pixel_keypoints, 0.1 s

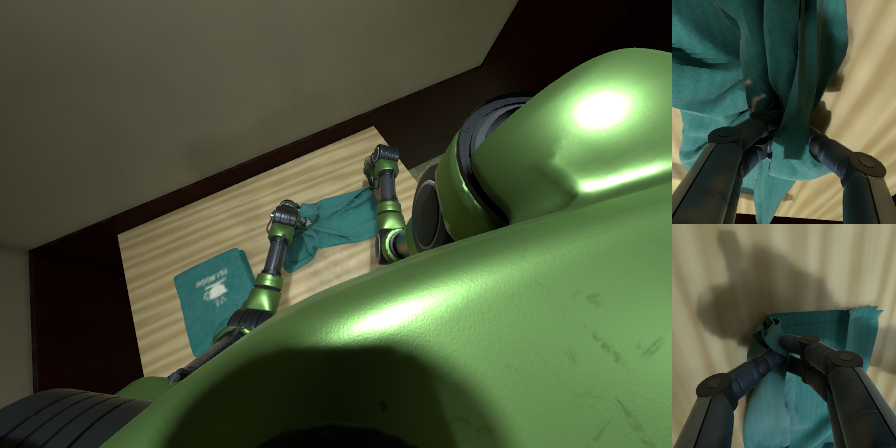R 167 -170 1014, 11 54 84, 46 72 -52, 0, tips 0 -8 144, 12 4 146, -12 5 146. L -150 -23 975, 24 23 94, -50 -80 32, 5, tips 0 18 144, 12 -5 147, -12 -4 146. Base. Camera 975, 0 -36 -93

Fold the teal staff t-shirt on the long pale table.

R537413500t500526484i500479488m500479488 L454478500465488497466491502t500473486i500523487m500522487 B500500500
